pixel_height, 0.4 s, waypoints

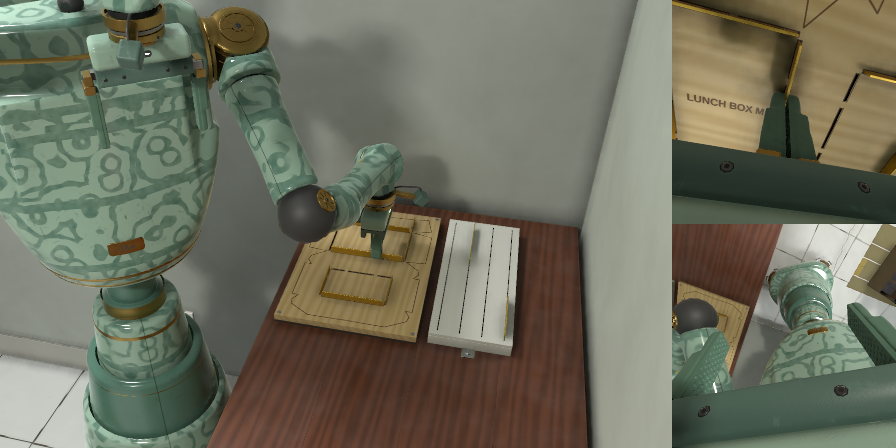R -228 448 810, 0 100 0, -93 0 -37, 110. L 82 943 1185, 1 100 0, -23 0 -97, 1. Base. Camera 961, 0 59 80, 100 0 0

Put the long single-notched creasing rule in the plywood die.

R154127513500500500500 L375257001500500500499 B500500500
